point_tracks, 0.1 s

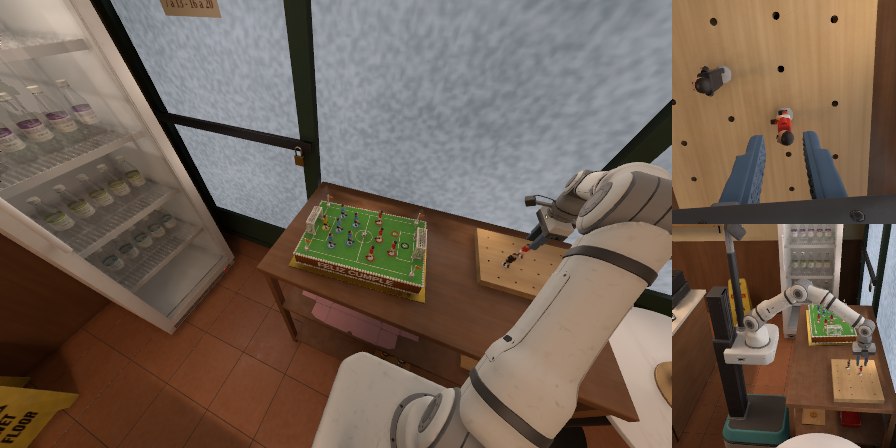R 645 58 734, 0 69 72, 35 -68 65, 29. Base. Camera 679, 0 -69 -72
0: (558.6, 214.6, 0.647)
1: (533.6, 246.4, 0.718)
2: (530.4, 235.5, 0.750)
base: (0.000, 0.000, 0.000)

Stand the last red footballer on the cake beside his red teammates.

0: (554.1, 217.8, 0.658)
1: (530.0, 248.8, 0.729)
2: (527.0, 238.0, 0.761)
